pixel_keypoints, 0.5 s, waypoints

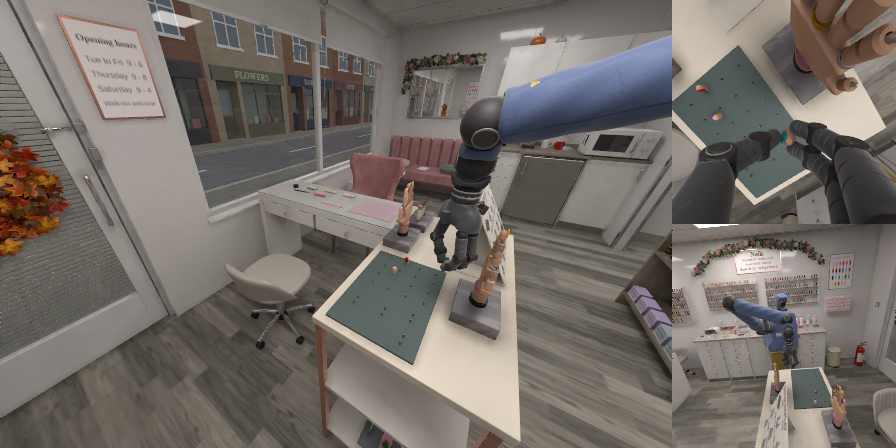R 300 98 611, 0 88 48, 28 46 -84, 8, tips 0 -15 177, 15 16 178, -15 15 179. Camera 1413, 0 -88 -47

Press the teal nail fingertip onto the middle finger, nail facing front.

R643470458629531454629536467t500503499i500498499m500499499
